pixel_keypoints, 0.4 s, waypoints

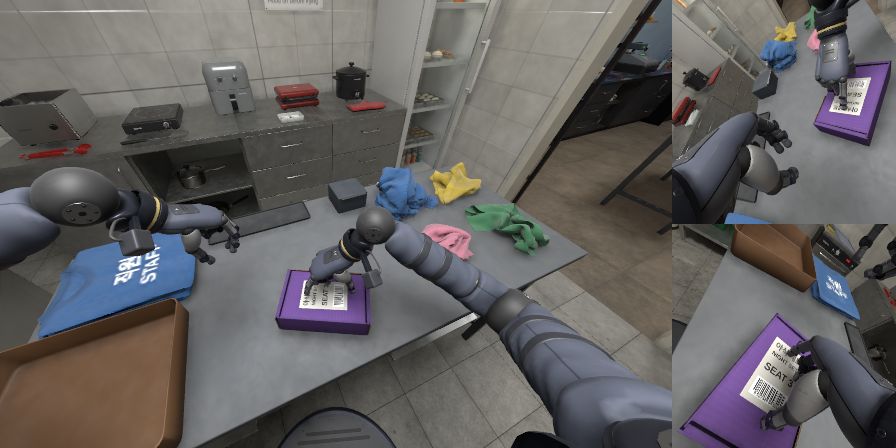R -14 163 549, 8 73 67, -100 7 4, 65, tips 15 -5 124, 14 105 123, 6 44 74, -10 40 66, -22 39 59. L -239 58 464, 0 71 70, -66 53 -54, 28, tips 15 -25 124, 23 -69 125, 6 -68 126, -10 -40 66, -22 -39 60. Base. Camera 1418, 0 -72 -70

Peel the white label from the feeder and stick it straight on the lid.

R490552505510596502484599504t500500500i500479504m500500500r500500500l500500500 L360473504372552499397528506t500500500i500500501m500500500r500500500l500500500 B500500500
